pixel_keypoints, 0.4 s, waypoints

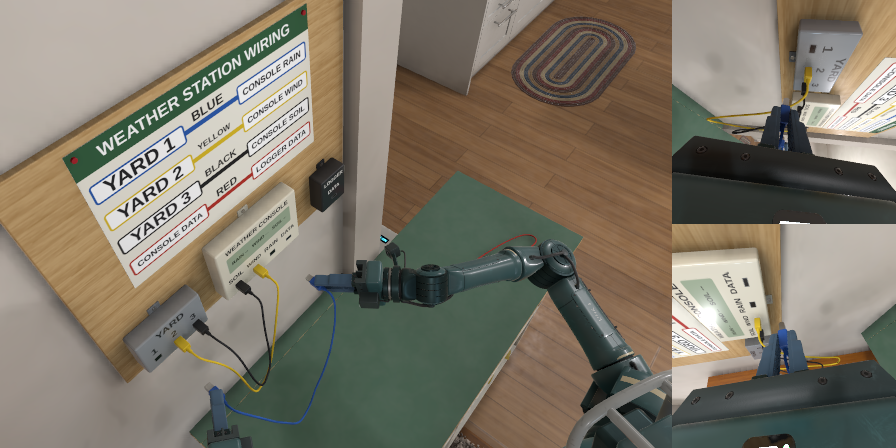R -27 114 1063, -98 0 19, 17 50 85, 12. L -199 295 912, -26 -70 67, 14 -71 -69, 12. Base. Camera 1304, -1 -62 -79

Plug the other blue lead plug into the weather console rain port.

R538576479475567468475576458 L366861475356750472358758466 B500500500
